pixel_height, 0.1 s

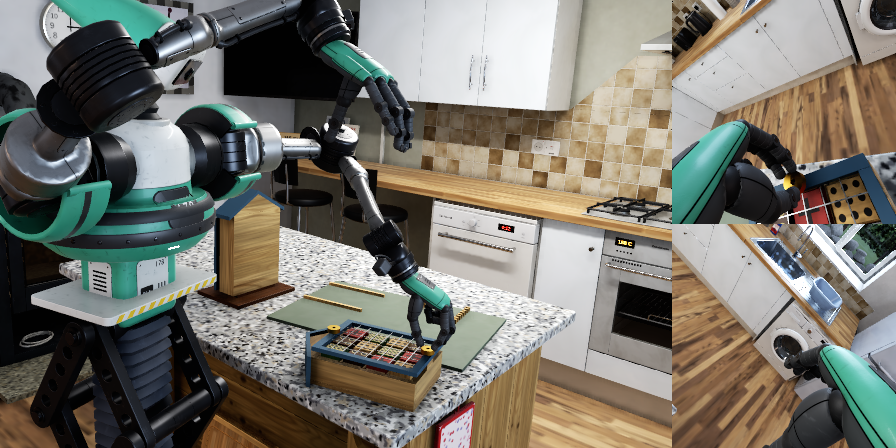R 48 82 899, 0 100 0, 89 0 -46, 96, tips 15 -12 123, 21 106 124, 4 106 125, -13 107 122, -28 104 102. L 203 497 1143, 1 100 1, -96 0 26, 14, tips 15 -33 124, 24 -61 125, 6 -62 125, -10 -40 66, -22 -39 60. Base. Camera 608, 1 23 97, 100 -5 0

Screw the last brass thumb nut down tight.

R366137526 L427340111500497500501t500500500i500500500m500500500r500499500l500500500 B500500500
